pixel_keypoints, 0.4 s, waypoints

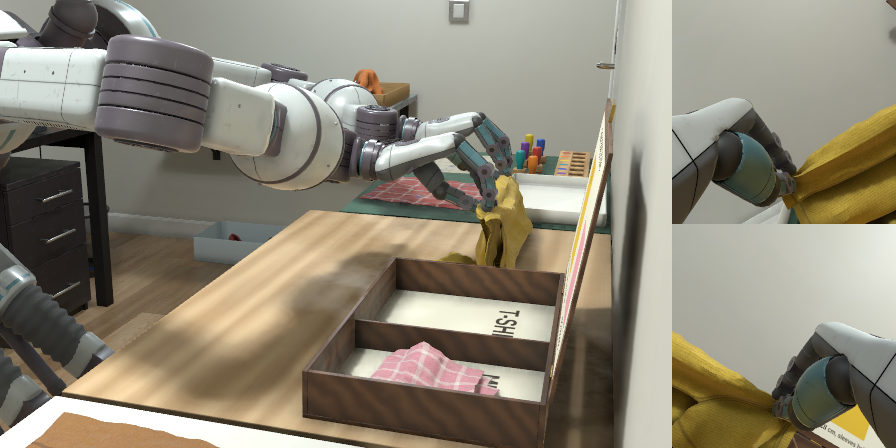R 226 -35 1269, 70 71 -3, 64 -66 -39, 0, tips 21 48 153, 30 64 155, 6 62 153. L 302 -99 1525, 71 70 -3, -64 67 39, 0, tips 21 -47 154, 30 -65 155, 6 -61 153. Base. Camera 438, 0 -96 -27

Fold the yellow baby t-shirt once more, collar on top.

R581398506632484506641471506t506539482i499473487m501489494 L607365506650437505657426505t505460481i498528487m501510494 B500500500
